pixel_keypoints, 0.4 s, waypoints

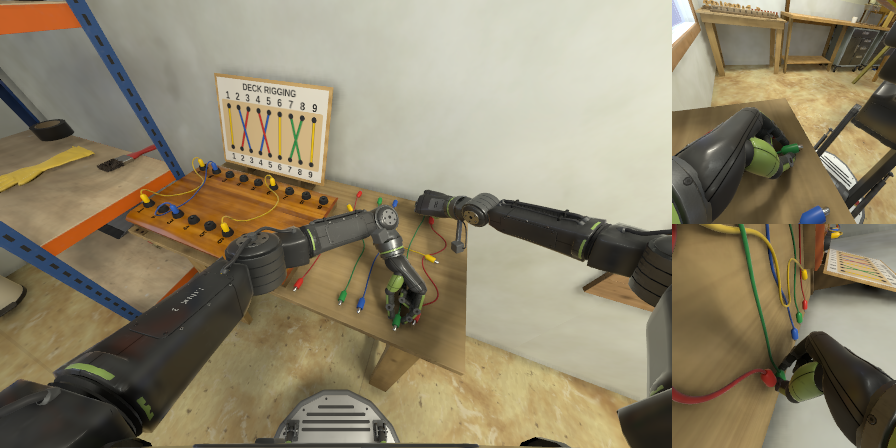R 300 -42 753, 27 3 96, -92 -27 27, 3, tips 15 34 124, 16 59 125, 7 44 71, -10 40 64, -21 39 57. L 141 210 510, -29 95 10, -91 -31 30, 3, tips 16 -34 124, 16 -61 124, 7 -44 64, -10 -41 57, -21 -41 52. Base. Head 0 46. Camera 526, 0 -69 -72

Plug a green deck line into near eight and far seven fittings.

R594465462591475470587474467t502514496i503485495m500500495r500500496l500500497 L580552458559624468565629472t501492498i501508498m500499499r500498499l500499499 B500500500
